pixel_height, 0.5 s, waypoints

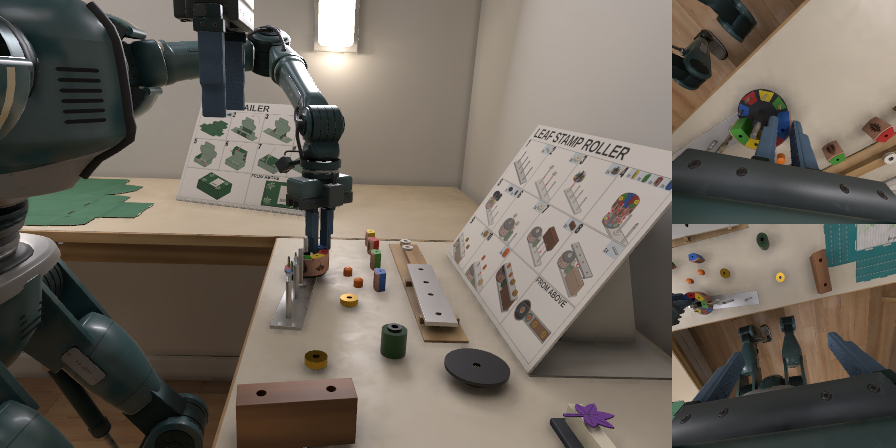R -114 23 518, 0 100 0, 4 0 -100, 110. L -21 276 813, 0 100 -1, 77 0 64, 17. Base. Camera 328, 1 28 96, 100 -3 0

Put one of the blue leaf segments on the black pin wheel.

L318244051500502500515 B500500500
